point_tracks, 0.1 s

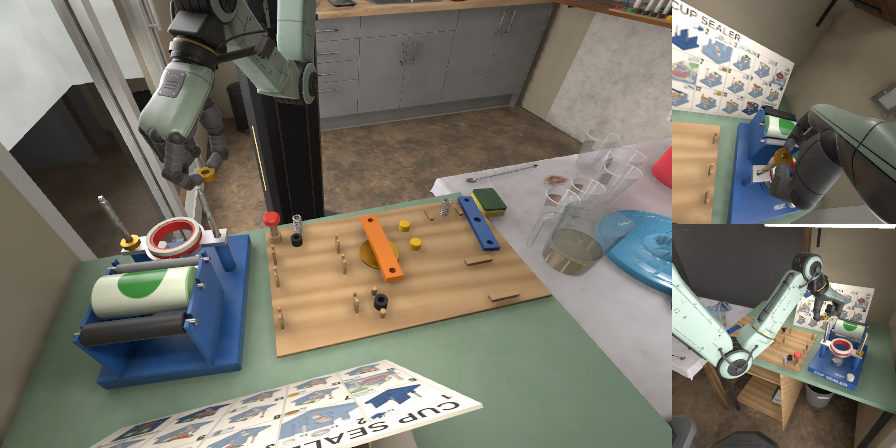R -213 -75 509, 1 74 68, -39 63 -68, 12, tips 22 35 129, 23 76 131, 8 54 76, -14 51 68. Camera 1328, -1 -72 -69
0: (178.4, 103.9, 0.428)
1: (210.2, 172.1, 0.520)
2: (197.2, 182.4, 0.498)
3: (0.022, 0.035, 0.129)
4: (0.023, 0.076, 0.131)
5: (0.008, 0.054, 0.076)
6: (-0.014, 0.051, 0.068)

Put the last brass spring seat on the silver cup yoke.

0: (166.4, 111.9, 0.427)
1: (197.9, 181.0, 0.514)
2: (189.6, 187.7, 0.500)
3: (0.023, 0.041, 0.126)
4: (0.025, 0.067, 0.127)
